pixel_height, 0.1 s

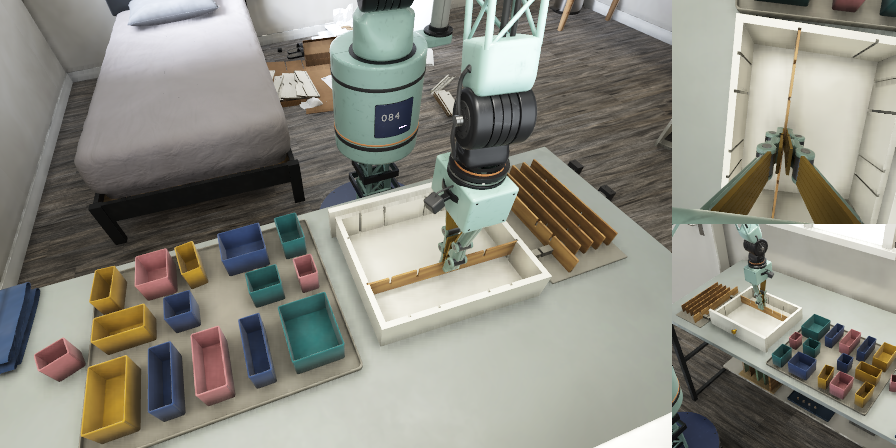R 201 643 463, 0 100 0, -29 0 96, 3. Camera 713, -4 75 66, 100 5 0

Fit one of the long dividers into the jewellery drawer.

R448263056499500500497
